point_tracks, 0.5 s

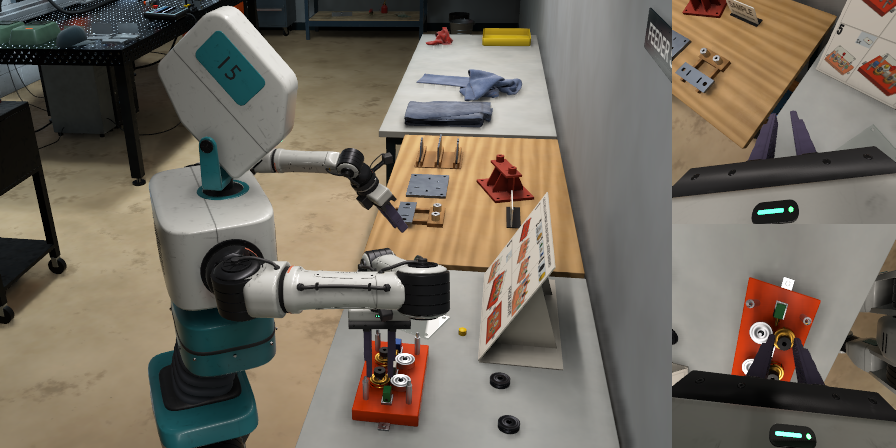R 95 316 1643, 3 91 42, -100 1 6, 34. L 173 2 2086, 53 61 59, 49 35 -80, 25. Base. Camera 1059, -3 -90 -43
0: (378.6, 321.8, 1.593)
1: (391.3, 369.0, 1.641)
2: (366.5, 368.9, 1.644)
10: (376.3, 196.3, 2.014)
11: (402.5, 226.6, 2.068)
12: (393.5, 220.8, 2.103)
base: (0.000, 0.000, 0.000)

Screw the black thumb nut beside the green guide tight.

0: (378.5, 322.0, 1.592)
1: (383.5, 369.2, 1.642)
2: (374.2, 369.2, 1.643)
10: (376.3, 196.3, 2.015)
11: (402.5, 226.6, 2.068)
12: (393.4, 220.9, 2.104)
